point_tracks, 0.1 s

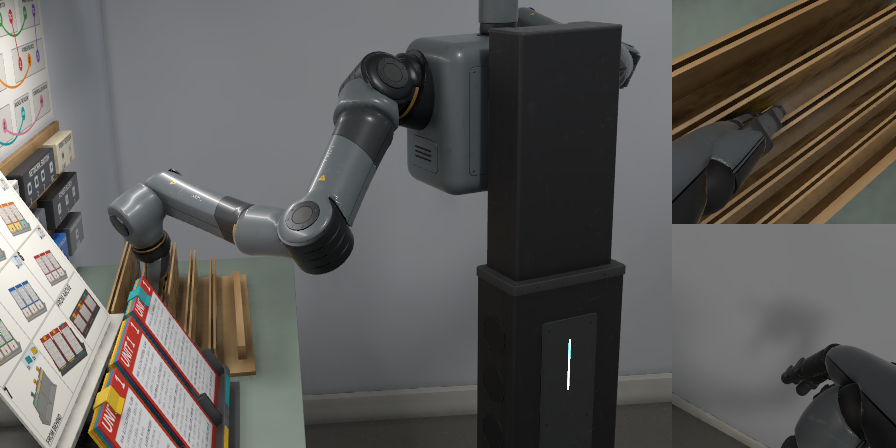R 379 -296 2388, 4 96 28, 3 -28 96, 96, tips 17 -13 122, 29 106 123, 6 107 125, -18 107 121. L -246 124 1702, 77 40 50, 60 -71 -36, 29, tips 58 -103 74, 33 -143 96, 6 -155 100, -22 -144 97. Base. Camera 689, -4 -96 -28
0: (485.9, 57.2, 2.354)
1: (488.4, 109.1, 2.332)
2: (482.9, 101.6, 2.443)
3: (0.017, -0.013, 0.122)
4: (0.029, 0.106, 0.123)
5: (0.006, 0.107, 0.125)
6: (-0.018, 0.107, 0.121)
10: (139.2, 267.1, 1.642)
11: (205.1, 282.6, 1.693)
12: (190.2, 301.3, 1.711)
13: (0.058, -0.103, 0.074)
14: (0.033, -0.143, 0.096)
15: (0.006, -0.155, 0.100)
16: (-0.022, -0.144, 0.097)
base: (0.000, 0.000, 0.000)

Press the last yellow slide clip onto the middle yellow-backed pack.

0: (486.0, 57.4, 2.355)
1: (488.5, 109.3, 2.332)
2: (483.0, 101.9, 2.444)
10: (140.7, 264.7, 1.656)
11: (206.1, 280.1, 1.707)
12: (191.7, 298.4, 1.724)
13: (0.057, -0.103, 0.074)
14: (0.034, -0.142, 0.096)
15: (0.006, -0.152, 0.101)
16: (-0.022, -0.143, 0.098)
